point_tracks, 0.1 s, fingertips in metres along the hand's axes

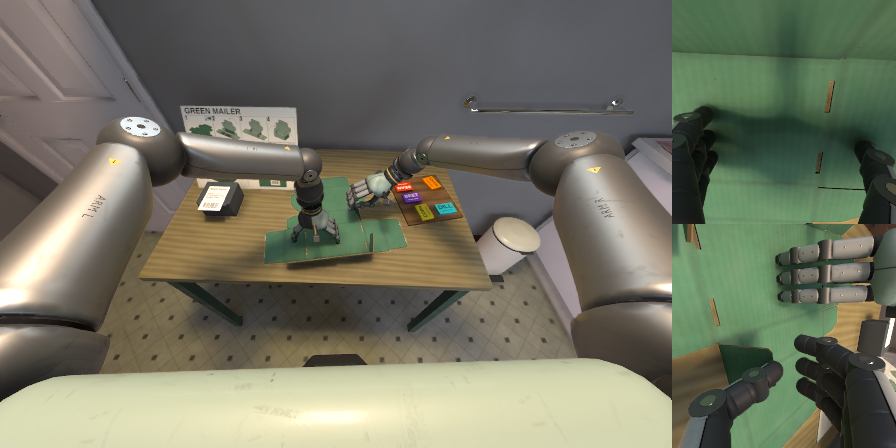R 66 -68 776, -69 51 51, -71 -34 -61, 11, tips 0 -10 141, 23 18 147, 0 18 147, -23 18 147. L -67 45 767, 1 60 80, -100 9 -5, 126, tips 0 76 143, 23 -71 147, 0 -71 147, -23 -72 147. Base. Camera 1459, 0 -60 -80
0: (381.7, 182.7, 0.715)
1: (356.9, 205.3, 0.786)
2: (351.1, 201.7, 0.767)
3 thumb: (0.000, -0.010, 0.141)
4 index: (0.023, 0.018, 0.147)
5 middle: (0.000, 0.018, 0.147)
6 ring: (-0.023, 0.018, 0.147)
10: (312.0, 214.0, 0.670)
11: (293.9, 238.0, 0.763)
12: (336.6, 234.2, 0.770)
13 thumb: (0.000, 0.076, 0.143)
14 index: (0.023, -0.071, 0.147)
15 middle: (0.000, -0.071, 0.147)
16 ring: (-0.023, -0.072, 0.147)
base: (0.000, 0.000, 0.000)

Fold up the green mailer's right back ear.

0: (375.3, 187.6, 0.729)
1: (351.8, 209.4, 0.801)
2: (345.1, 205.5, 0.779)
3 thumb: (0.000, -0.016, 0.144)
10: (312.7, 218.0, 0.681)
11: (296.0, 241.2, 0.773)
12: (334.6, 238.0, 0.781)
13 thumb: (0.000, 0.069, 0.146)
14 index: (0.023, -0.068, 0.148)
15 middle: (0.000, -0.069, 0.148)
16 ring: (-0.023, -0.069, 0.147)
